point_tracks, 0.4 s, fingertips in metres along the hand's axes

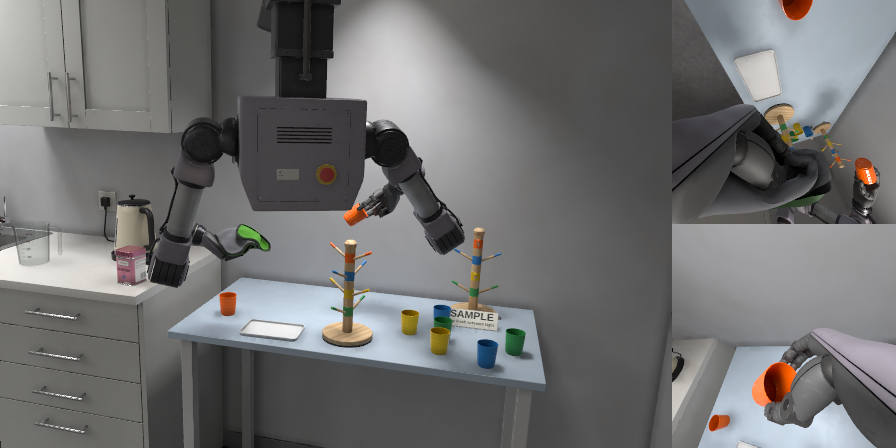R 90 -46 2042, -84 54 2, 19 25 95, 50, tips 16 14 124, 23 79 125, 5 78 125, -12 43 56, -28 41 50. L -279 55 1885, 95 -27 14, -26 -96 -9, 2, tips 10 -31 125, 20 -48 125, 5 -48 126, -12 -43 56, -28 -40 51. Base. Camera 1568, 3 -98 -22
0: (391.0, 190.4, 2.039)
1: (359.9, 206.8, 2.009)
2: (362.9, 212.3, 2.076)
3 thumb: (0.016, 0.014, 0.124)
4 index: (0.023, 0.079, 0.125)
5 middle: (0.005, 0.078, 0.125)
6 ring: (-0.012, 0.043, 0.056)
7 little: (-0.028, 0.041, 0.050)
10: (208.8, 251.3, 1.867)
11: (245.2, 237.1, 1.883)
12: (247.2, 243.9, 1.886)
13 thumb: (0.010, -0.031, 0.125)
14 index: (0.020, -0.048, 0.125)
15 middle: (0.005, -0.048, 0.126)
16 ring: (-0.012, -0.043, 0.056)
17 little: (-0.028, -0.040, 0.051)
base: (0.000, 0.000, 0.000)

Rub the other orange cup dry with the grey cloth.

0: (390.9, 190.4, 2.039)
1: (360.1, 207.4, 2.016)
2: (362.4, 211.8, 2.069)
3 thumb: (0.017, 0.041, 0.119)
4 index: (0.022, 0.064, 0.123)
5 middle: (0.005, 0.065, 0.122)
6 ring: (-0.012, 0.043, 0.055)
10: (208.6, 251.3, 1.867)
11: (245.2, 237.4, 1.883)
12: (247.0, 243.6, 1.885)
13 thumb: (0.017, -0.055, 0.117)
14 index: (0.020, -0.037, 0.120)
15 middle: (0.005, -0.037, 0.120)
17 little: (-0.027, -0.040, 0.051)
base: (0.009, -0.097, -0.092)
